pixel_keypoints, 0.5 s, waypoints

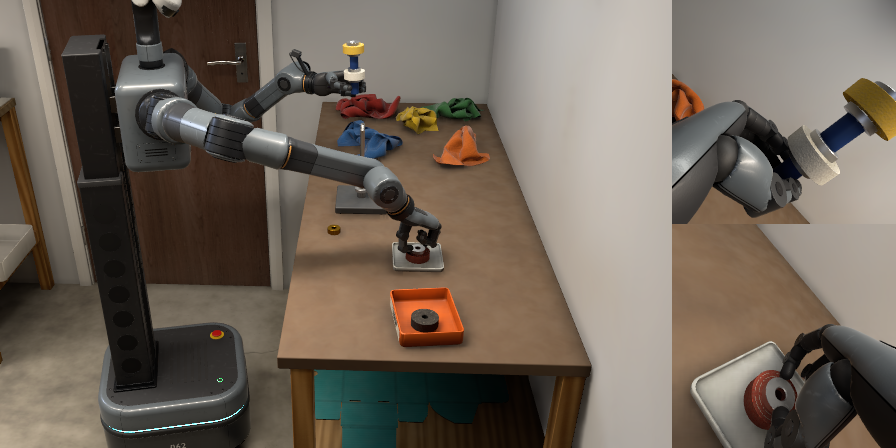R 200 62 1759, 1 87 49, 94 -18 30, 17, tips 17 23 108, 26 68 109, 6 45 63, -14 42 57. L 49 -379 2022, 48 42 -77, -88 23 -42, 17, tips 17 -31 123, 25 -64 124, 6 -65 124, -14 -43 56. Camera 934, 0 -88 -48

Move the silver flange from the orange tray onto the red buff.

R584468498574536498589531499t500497500i500503500m500500500r500499501 L496278500513295501520293498t505477491i499516494m500507498r500500500
